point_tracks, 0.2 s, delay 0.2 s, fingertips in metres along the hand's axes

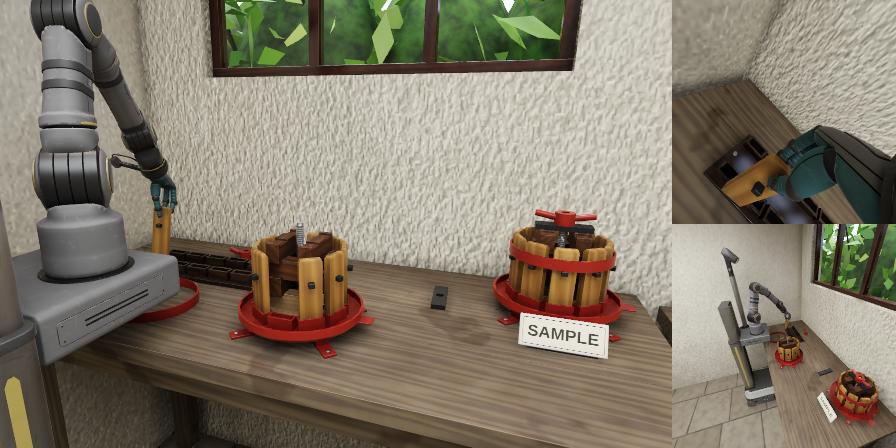R -448 -30 1169, -9 98 16, 30 -13 95, 9, tips 12 28 105, 20 49 106, 5 50 105. Base. Camera 444, 0 -97 -26
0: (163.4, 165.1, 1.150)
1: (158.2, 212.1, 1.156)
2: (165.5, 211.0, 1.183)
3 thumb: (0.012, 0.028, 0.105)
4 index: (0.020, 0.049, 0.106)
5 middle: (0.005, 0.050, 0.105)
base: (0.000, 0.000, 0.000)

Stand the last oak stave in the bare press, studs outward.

0: (192.7, 172.2, 1.123)
1: (178.5, 218.7, 1.113)
2: (182.5, 219.1, 1.133)
3 thumb: (0.015, 0.049, 0.096)
4 index: (0.018, 0.037, 0.102)
5 middle: (0.005, 0.040, 0.101)
